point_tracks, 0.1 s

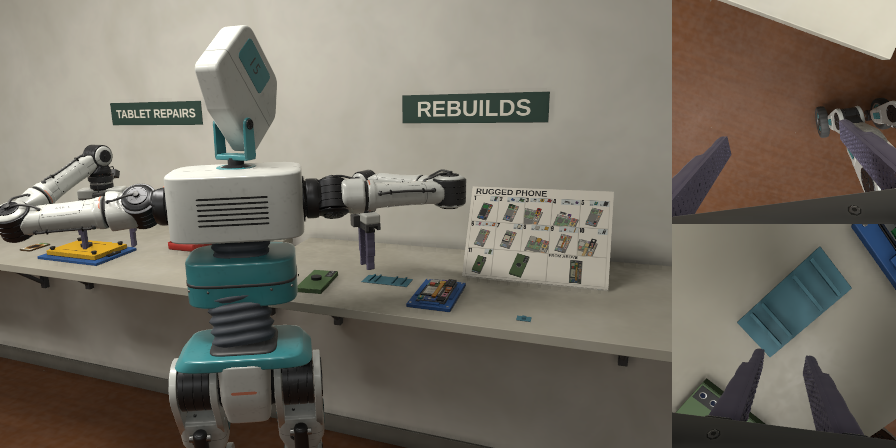R 97 121 1784, 5 97 24, 29 21 -93, 47. L -665 57 1690, 4 97 24, 100 -5 5, 128. Base. Camera 616, -4 -97 -24
0: (365.1, 224.6, 1.755)
1: (362.8, 259.2, 1.815)
2: (370.1, 265.1, 1.753)
10: (103.3, 202.5, 1.661)
11: (134.3, 241.1, 1.694)
12: (83.1, 243.7, 1.686)
base: (0.000, 0.000, 0.000)

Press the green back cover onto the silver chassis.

0: (343.4, 224.8, 1.764)
1: (339.7, 259.3, 1.822)
2: (349.6, 264.9, 1.764)
10: (103.3, 202.6, 1.661)
11: (134.3, 241.2, 1.694)
12: (83.1, 243.8, 1.686)
